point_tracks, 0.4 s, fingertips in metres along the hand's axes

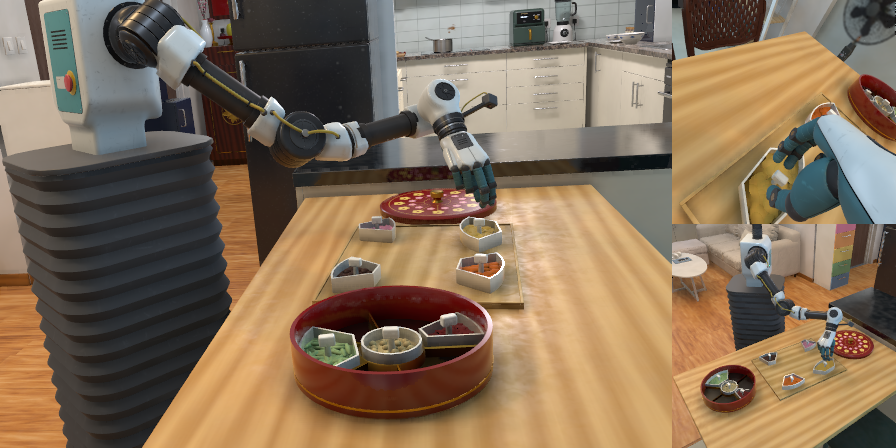R 293 -52 1336, 25 92 29, 17 25 -95, 25, tips 14 26 124, 24 66 126, 6 67 125, -10 41 65, -21 39 60. Base. Camera 1215, -8 -96 -28
0: (469.7, 139.6, 1.301)
1: (477.2, 194.6, 1.357)
2: (485.7, 199.5, 1.314)
3 thumb: (0.014, 0.026, 0.124)
4 index: (0.024, 0.066, 0.126)
5 middle: (0.006, 0.067, 0.125)
6 ring: (-0.010, 0.041, 0.065)
7 little: (-0.021, 0.039, 0.060)
base: (0.000, 0.000, 0.000)

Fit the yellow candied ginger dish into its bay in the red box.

0: (466.1, 148.3, 1.283)
1: (476.3, 203.9, 1.336)
2: (479.4, 210.0, 1.293)
3 thumb: (0.015, 0.026, 0.124)
4 index: (0.024, 0.067, 0.126)
7 little: (-0.021, 0.040, 0.059)
